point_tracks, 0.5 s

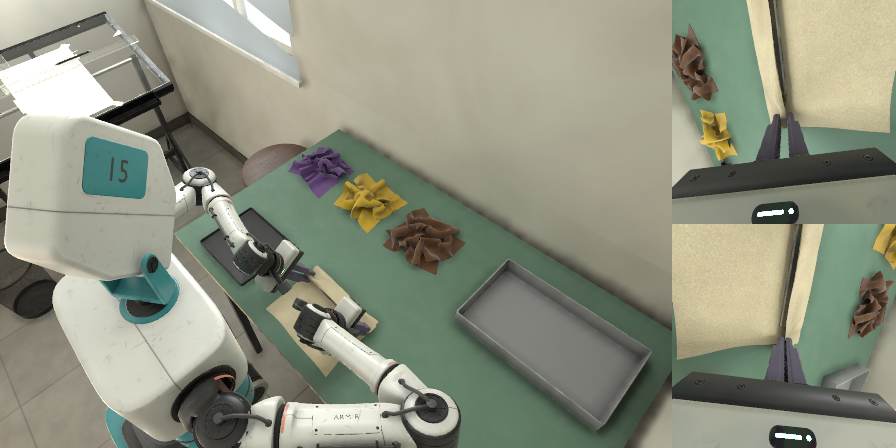R 69 264 1083, 45 26 86, 59 -80 -7, 2. L -78 142 1199, 45 26 85, -59 80 7, 12. Base. Camera 1025, -7 -65 -76
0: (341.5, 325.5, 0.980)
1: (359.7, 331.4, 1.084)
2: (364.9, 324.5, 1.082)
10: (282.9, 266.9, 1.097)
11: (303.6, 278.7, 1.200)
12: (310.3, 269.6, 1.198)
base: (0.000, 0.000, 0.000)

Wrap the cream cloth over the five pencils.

0: (341.4, 325.4, 0.979)
1: (358.4, 333.0, 1.083)
2: (366.2, 322.6, 1.081)
10: (282.9, 266.9, 1.097)
11: (301.9, 280.9, 1.201)
12: (311.8, 267.5, 1.197)
